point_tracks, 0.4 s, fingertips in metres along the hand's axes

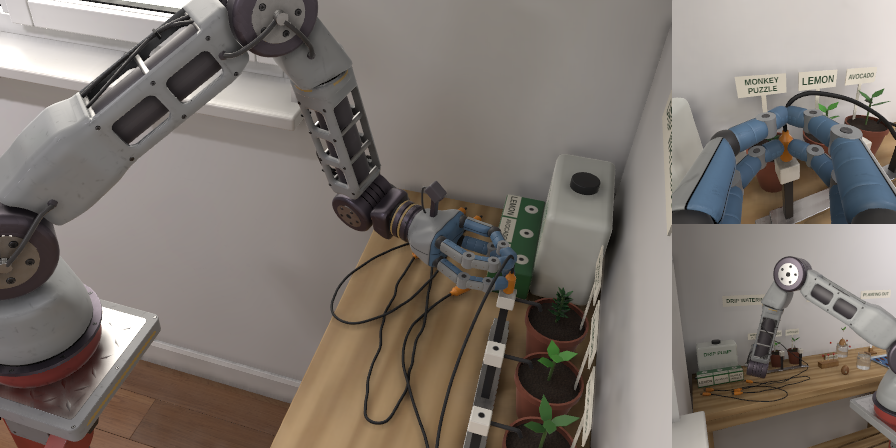R 239 61 966, 78 40 -49, -63 50 -60, 0, tips 19 -1 145, 18 7 146, -18 11 145, -18 -8 145. Base. Camera 809, 0 -77 -63
0: (432.1, 232.2, 1.025)
1: (507.5, 262.6, 0.972)
2: (500.7, 270.2, 0.960)
3 thumb: (0.019, -0.001, 0.145)
4 index: (0.018, 0.007, 0.146)
5 middle: (-0.018, 0.011, 0.145)
6 ring: (-0.018, -0.008, 0.145)
base: (0.000, 0.000, 0.000)

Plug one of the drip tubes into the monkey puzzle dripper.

0: (430.8, 239.0, 1.033)
1: (505.3, 270.4, 0.982)
2: (498.5, 278.2, 0.970)
3 thumb: (0.019, 0.036, 0.112)
4 index: (0.018, -0.045, 0.093)
5 middle: (-0.018, -0.039, 0.099)
6 ring: (-0.018, 0.041, 0.097)
